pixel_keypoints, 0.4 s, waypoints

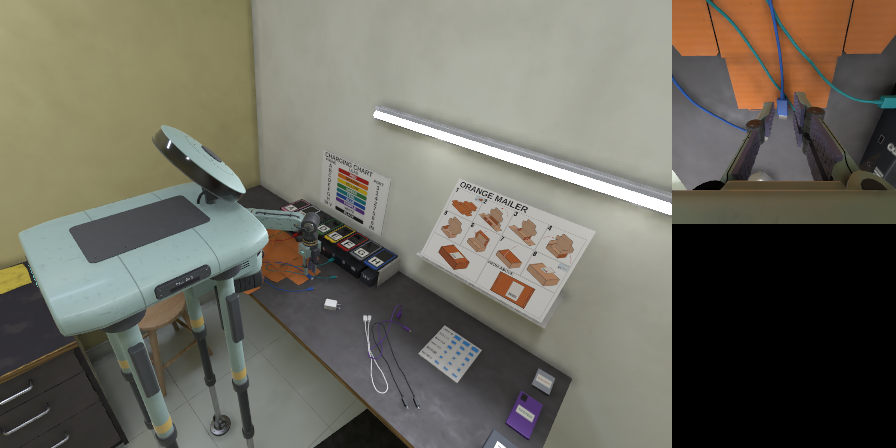R -119 200 1515, -7 83 55, 71 -34 61, 25. Base. Camera 1808, 8 -83 -55

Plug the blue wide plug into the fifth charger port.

R472539510467574509475568509 B500500500
